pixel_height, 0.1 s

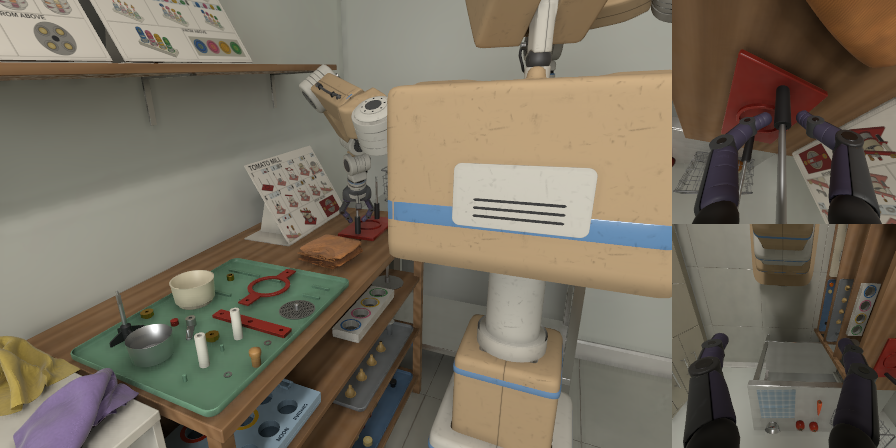R 439 190 958, 0 100 0, -88 0 47, 126, tips 0 -74 146, 0 74 147. L 48 450 1347, -1 90 44, -100 2 -5, 28, tips 0 23 146, 0 -22 146. Base. Camera 518, -2 33 94, 100 5 0

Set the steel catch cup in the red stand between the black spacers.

R531155329t500500500i500500500 L356216072500500500539t500524500i500476500 B500500500
